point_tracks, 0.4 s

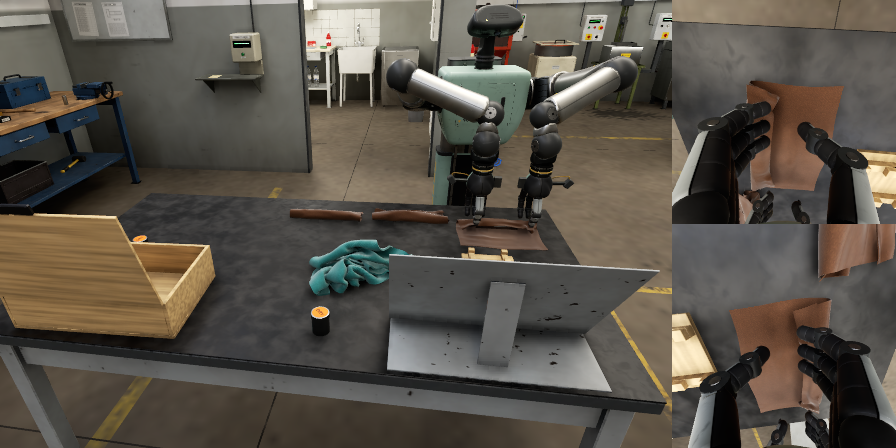R 431 -27 1318, 4 86 51, 18 -51 84, 32, tips 0 -26 145, 23 23 146, 0 24 146, -23 23 147. L 591 -19 1299, 5 85 52, -18 52 -84, 31, tips 0 25 145, 23 -24 147, 0 -24 146, -23 -23 147. Base. Camera 666, -3 -89 -46
0: (479.9, 178.9, 1.256)
1: (475.6, 218.6, 1.296)
2: (474.1, 210.3, 1.339)
3: (0.000, -0.026, 0.145)
4: (0.023, 0.023, 0.146)
5: (0.000, 0.024, 0.146)
6: (-0.023, 0.023, 0.147)
10: (537.2, 180.9, 1.237)
11: (531.1, 221.0, 1.278)
12: (527.7, 212.4, 1.320)
13: (0.000, 0.025, 0.145)
14: (0.023, -0.024, 0.147)
15: (0.000, -0.024, 0.146)
16: (-0.023, -0.023, 0.147)
base: (0.000, 0.000, 0.000)

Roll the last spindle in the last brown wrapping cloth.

0: (479.9, 182.7, 1.246)
1: (476.0, 222.9, 1.282)
2: (474.4, 214.9, 1.326)
5: (0.000, 0.023, 0.146)
10: (537.9, 184.5, 1.224)
11: (531.9, 225.3, 1.261)
12: (528.3, 217.0, 1.305)
13: (0.000, 0.026, 0.146)
15: (0.000, -0.024, 0.147)
